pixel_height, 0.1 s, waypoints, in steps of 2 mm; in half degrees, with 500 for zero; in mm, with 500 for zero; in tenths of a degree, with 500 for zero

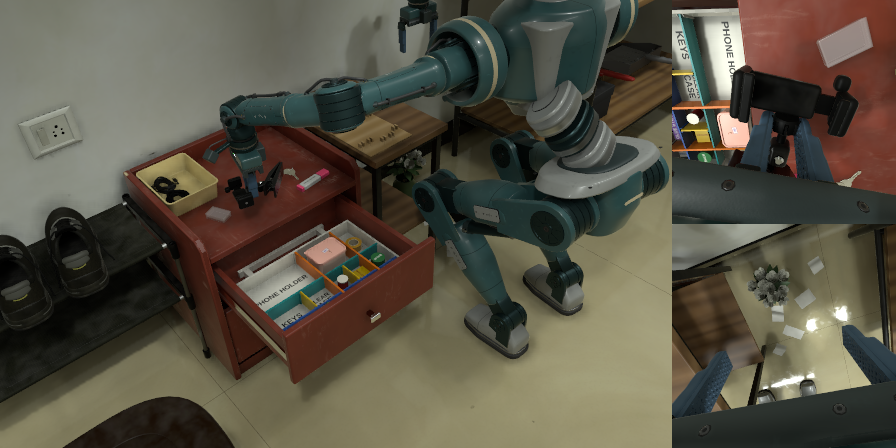R 208 789 1839, 1 100 0, 83 0 55, 110. L -260 841 1168, -1 100 0, -42 -1 91, 22. Base. Camera 1386, -4 64 77, 100 7 0

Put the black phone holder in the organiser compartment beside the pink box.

R417042299500499501500 L257208264500487499491 B500500500
